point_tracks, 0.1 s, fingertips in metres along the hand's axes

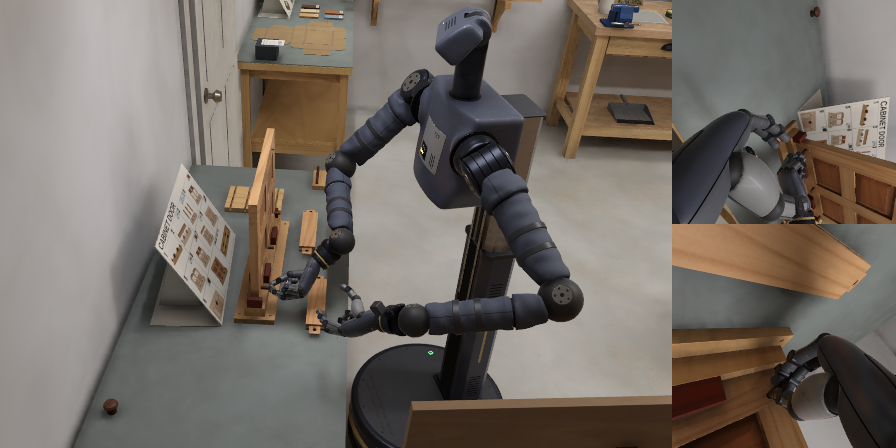R -170 168 1826, -99 8 6, 6 98 -18, 0, tips 14 43 123, 24 58 126, 6 51 124, -10 43 56, -22 42 51. L -6 185 1599, -54 -53 66, 62 -78 -12, 67, tips 15 -6 124, 24 -88 126, 6 -88 126, -10 -40 66, -22 -39 59. Base. Camera 1268, 5 -82 -56
0: (316.3, 281.4, 1.819)
1: (272.4, 280.9, 1.828)
2: (272.8, 288.3, 1.824)
3 thumb: (0.014, 0.043, 0.123)
4 index: (0.024, 0.058, 0.126)
5 middle: (0.006, 0.051, 0.124)
6 ring: (-0.010, 0.043, 0.056)
7 little: (-0.022, 0.042, 0.051)
10: (360.9, 332.5, 1.520)
11: (343.8, 286.6, 1.594)
12: (321.3, 314.4, 1.604)
13 thumb: (0.015, -0.006, 0.124)
14 index: (0.024, -0.088, 0.126)
15 middle: (0.006, -0.088, 0.126)
16 ring: (-0.010, -0.040, 0.066)
17 little: (-0.022, -0.039, 0.059)
base: (0.000, 0.000, 0.000)

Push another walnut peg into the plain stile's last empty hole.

0: (314.9, 281.4, 1.819)
1: (270.9, 281.0, 1.828)
2: (271.3, 288.3, 1.824)
3 thumb: (0.015, 0.049, 0.121)
4 index: (0.023, 0.051, 0.124)
5 middle: (0.006, 0.050, 0.123)
7 little: (-0.021, 0.042, 0.051)
10: (360.9, 332.6, 1.520)
11: (343.8, 286.7, 1.593)
12: (321.3, 314.5, 1.604)
16 ring: (-0.010, -0.041, 0.066)
17 little: (-0.021, -0.039, 0.058)
